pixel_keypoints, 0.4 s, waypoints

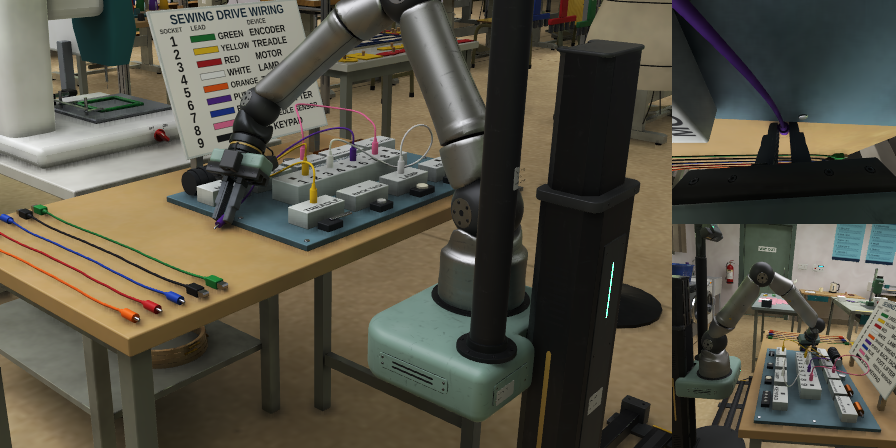R -206 -16 1545, -28 93 -25, 89 16 -42, 13. Base. Camera 539, 1 -94 -34

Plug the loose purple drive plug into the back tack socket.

R417274456401372478410374481 B500500500
